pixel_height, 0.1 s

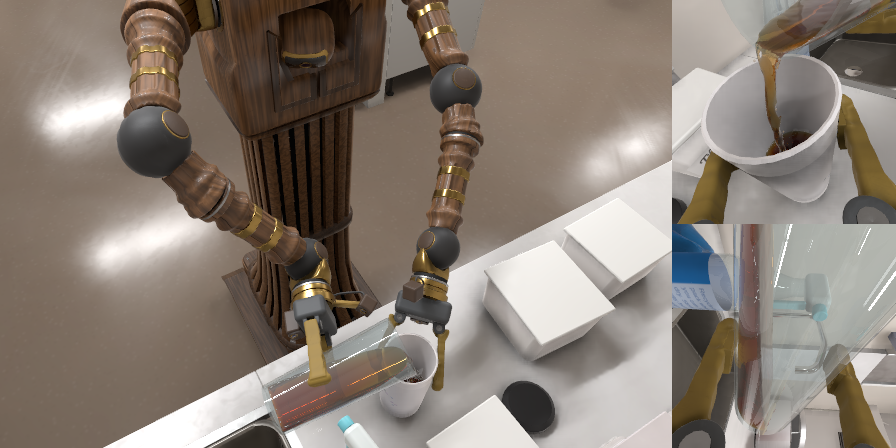R -11 723 287, 17 5 -98, -22 -97 -8, 81. L 113 801 340, -28 38 -88, -95 -1 30, 84. Camera 915, 0 78 62, 100 0 0

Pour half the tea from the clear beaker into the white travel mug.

R326388179507500483473 L406371114500500500471
